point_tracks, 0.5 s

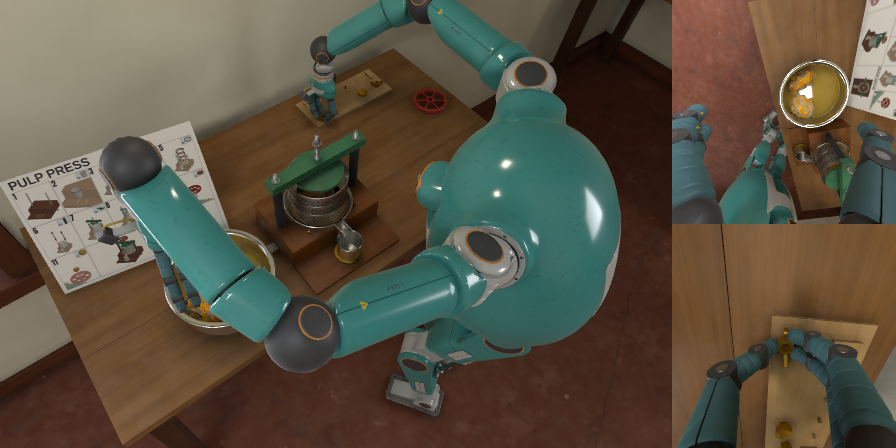R -40 -333 1520, -3 56 83, -71 -59 38, 10, tips 0 -15 146, 12 11 147, -12 14 147. L -261 57 814, -2 56 83, -38 -77 51, 126, tips 0 88 137, 12 -87 139, -12 -87 139. Base. Camera 1104, 2 -56 -83
0: (322.1, 83.1, 1.420)
1: (325.3, 116.8, 1.514)
2: (318.4, 111.8, 1.525)
3: (0.000, -0.015, 0.146)
4: (0.012, 0.011, 0.147)
5: (-0.012, 0.014, 0.147)
10: (155.6, 216.3, 0.715)
11: (167.0, 223.6, 0.852)
12: (185.9, 295.6, 0.777)
13: (0.000, 0.088, 0.137)
14: (0.012, -0.087, 0.139)
15: (-0.012, -0.087, 0.139)
base: (0.000, 0.000, 0.000)

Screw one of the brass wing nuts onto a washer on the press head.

0: (322.1, 83.2, 1.421)
1: (324.1, 116.0, 1.516)
2: (319.6, 112.7, 1.524)
3: (0.000, -0.001, 0.140)
4: (0.012, 0.002, 0.144)
5: (-0.012, 0.003, 0.143)
13: (0.000, 0.087, 0.138)
14: (0.012, -0.086, 0.139)
15: (-0.012, -0.086, 0.138)
